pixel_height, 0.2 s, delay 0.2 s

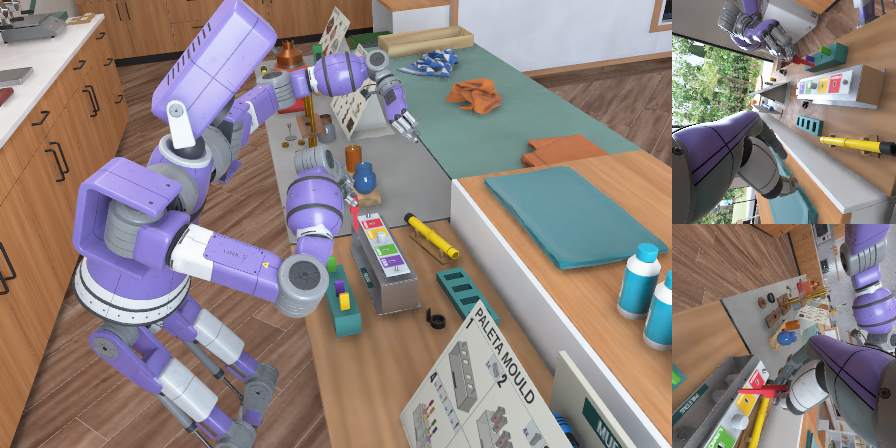R -16 691 1217, 56 82 15, -24 -1 97, 7, tips 15 36 124, 23 58 126, 6 58 125, -10 42 59. L 165 634 1449, 63 77 -15, 23 0 97, 16, tips 15 -25 125, 15 -69 125, 6 -43 74, -10 -40 66. Base. Camera 926, -4 53 85, 100 8 0

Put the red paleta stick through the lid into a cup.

R366181245501499499493t500504499i500498499m500498499r500500500 L414134292500500500499t500500500i500500500m500500500r500500499 B500500500
